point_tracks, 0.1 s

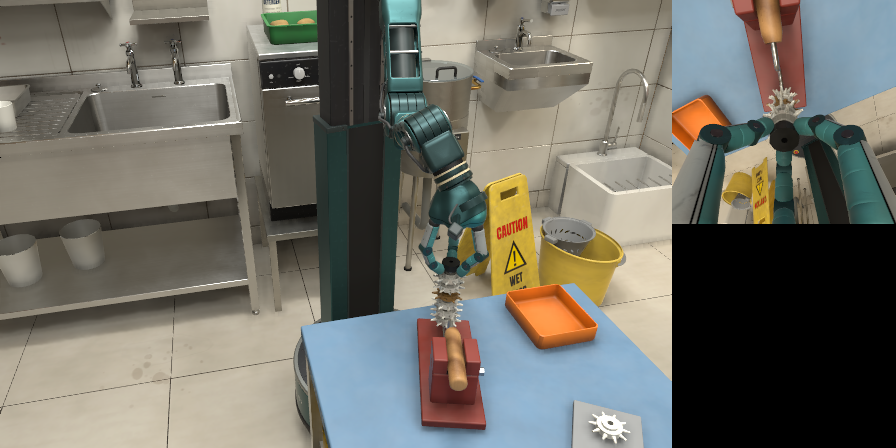R 202 70 987, 1 86 51, -73 -34 59, 25, tips 0 -21 152, 18 10 152, -17 10 152. Base. Camera 1591, -2 -86 -50
0: (457.0, 202.8, 0.927)
1: (461.1, 268.0, 0.974)
2: (439.4, 258.2, 1.001)
3: (0.000, -0.021, 0.152)
4: (0.018, 0.010, 0.152)
5: (-0.017, 0.010, 0.152)
base: (0.000, 0.000, 0.000)

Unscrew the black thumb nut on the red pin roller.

0: (455.9, 202.3, 0.927)
1: (458.2, 263.9, 0.983)
2: (440.9, 261.6, 0.990)
3: (0.000, -0.006, 0.145)
4: (0.001, 0.000, 0.143)
5: (0.002, -0.002, 0.141)
